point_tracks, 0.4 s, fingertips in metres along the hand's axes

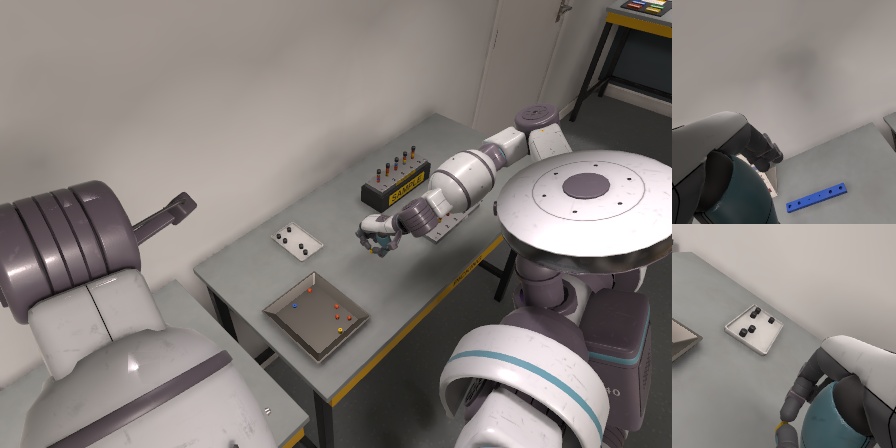R 112 79 1439, -4 67 74, -71 -54 45, 0, tips 24 44 133, 28 70 136, 9 55 82. L -271 119 539, 2 71 70, 83 38 -41, 119, tips 21 14 152, 30 -130 154, 6 -130 154. Base. Camera 1130, -2 -72 -70
0: (375.4, 222.5, 1.350)
1: (373.6, 250.3, 1.435)
2: (368.8, 246.7, 1.444)
3 thumb: (0.024, 0.044, 0.133)
4 index: (0.028, 0.070, 0.136)
5 middle: (0.009, 0.055, 0.082)
10: (55.6, 256.9, 0.455)
11: (140.4, 355.5, 0.511)
12: (65.6, 298.7, 0.568)
13 thumb: (0.021, 0.014, 0.152)
14 index: (0.030, -0.130, 0.154)
15 middle: (0.006, -0.130, 0.154)
base: (0.000, 0.000, 0.000)

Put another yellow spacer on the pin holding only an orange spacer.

0: (397.1, 203.3, 1.396)
1: (394.2, 231.3, 1.481)
2: (389.6, 227.8, 1.490)
3 thumb: (0.024, 0.048, 0.131)
4 index: (0.028, 0.066, 0.134)
5 middle: (0.009, 0.055, 0.081)
10: (55.5, 256.7, 0.455)
11: (140.1, 355.5, 0.510)
12: (65.3, 298.8, 0.568)
